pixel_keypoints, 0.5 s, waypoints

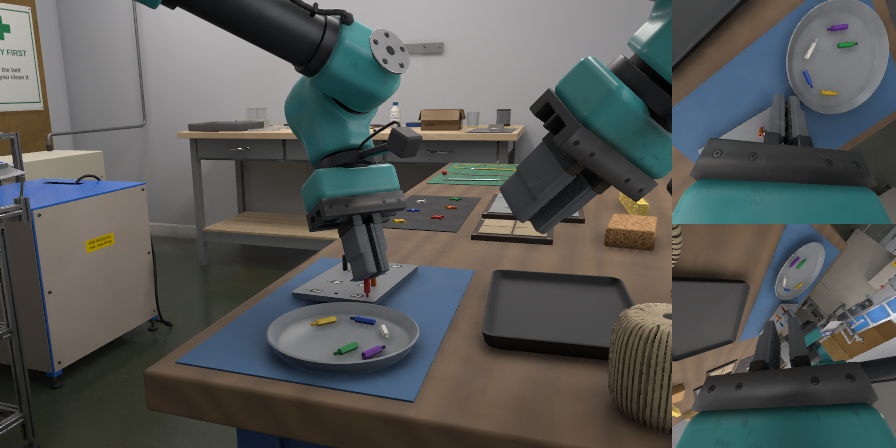R 152 -17 453, -59 65 47, -79 -37 -48, 14. L 35 43 610, 22 94 -25, -91 11 -40, 4. Camera 224, -2 -98 -22

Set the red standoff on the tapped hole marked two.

R824289500 L506409501516570496548562506
